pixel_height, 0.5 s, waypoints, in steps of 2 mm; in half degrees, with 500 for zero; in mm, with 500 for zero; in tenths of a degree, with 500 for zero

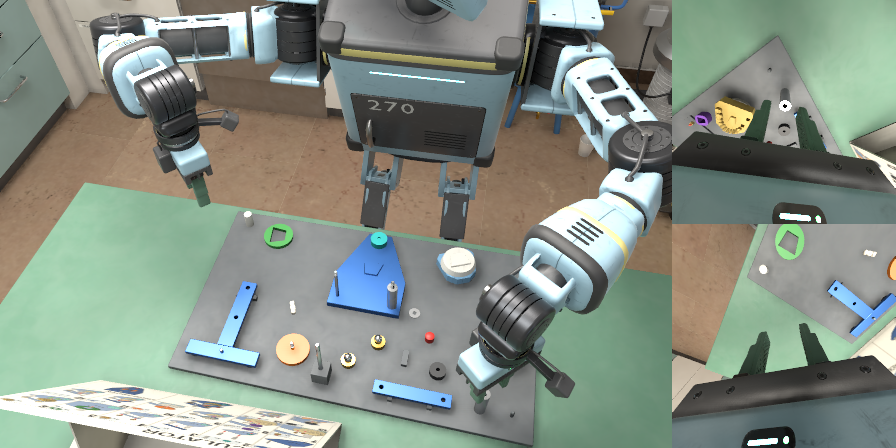R -280 759 715, 0 100 0, 52 0 -86, 43. L 187 846 380, 0 100 0, -86 0 -52, 36. Base. Camera 1843, -4 77 64, 100 5 0

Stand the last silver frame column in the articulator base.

L483396480499500500500 B500500500
